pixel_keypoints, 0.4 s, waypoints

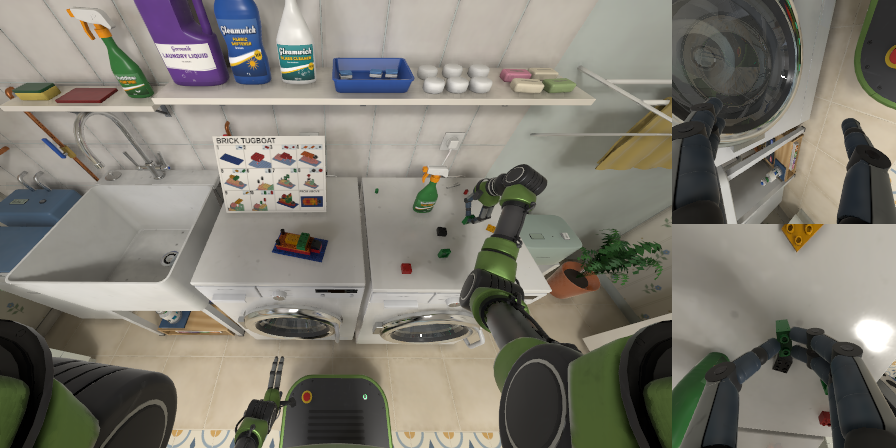R 498 -30 860, 0 62 78, 29 75 -59, 9, tips 0 -12 144, 12 14 147, -12 14 147. L -220 599 908, 0 -13 99, 0 99 13, 126, tips 0 75 145, 12 -74 147, -12 -74 147. Base. Head 0 52. Camera 1595, 0 -62 -78

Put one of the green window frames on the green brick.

R625449483610483479614488489t500525486i500477489m500479490 L434769500 B500500500
